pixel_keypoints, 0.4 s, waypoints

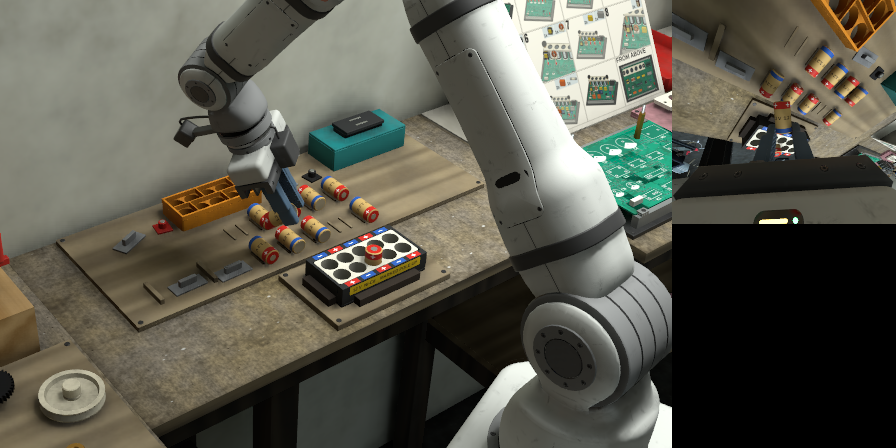R -59 -21 1382, 37 70 61, 18 -70 70, 21. Camera 848, 5 -83 -56

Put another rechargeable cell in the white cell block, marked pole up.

R419425475489494480484470475
